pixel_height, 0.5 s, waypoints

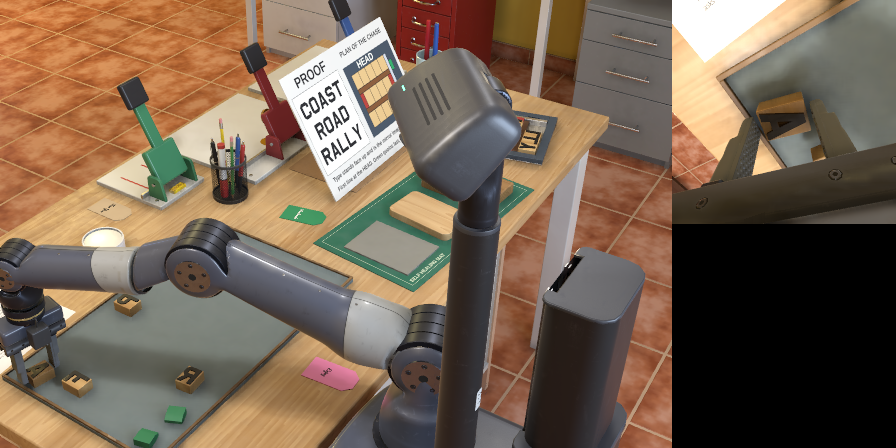R -517 1155 1224, -1 100 0, 71 1 70, 50. Base. Camera 1189, 0 57 82, 100 0 0

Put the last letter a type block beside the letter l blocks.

R037365037500500500485 B500500500
